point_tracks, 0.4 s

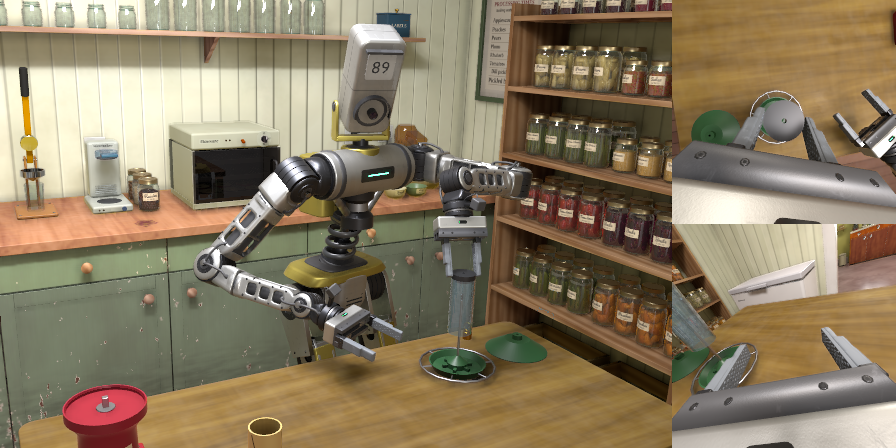R 101 256 1447, 80 33 -50, -58 26 -77, 100. L 282 105 1506, 4 98 -22, -99 1 -12, 53. Base. Camera 717, 2 -97 -26
0: (337.4, 320.6, 1.507)
1: (397.2, 332.5, 1.493)
2: (367.2, 354.9, 1.401)
10: (458.2, 217.5, 1.532)
11: (446.3, 270.7, 1.501)
12: (478.3, 270.0, 1.510)
base: (0.000, 0.000, 0.000)

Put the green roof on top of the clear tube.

0: (357.1, 318.4, 1.592)
1: (414.4, 323.6, 1.586)
2: (391.9, 343.5, 1.487)
10: (458.4, 225.4, 1.537)
11: (448.7, 278.4, 1.507)
12: (475.8, 277.9, 1.514)
